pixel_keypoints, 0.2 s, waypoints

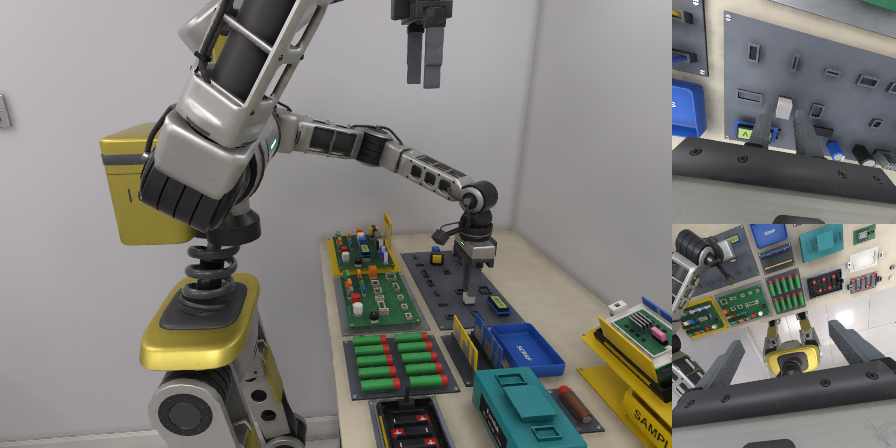R 124 -212 626, 3 93 35, 3 35 -93, 110. L 298 140 964, 3 94 35, -8 -35 93, 27. Base. Camera 523, -3 -94 -35

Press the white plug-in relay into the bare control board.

R588144500 L636524505628590505636606505 B500500500
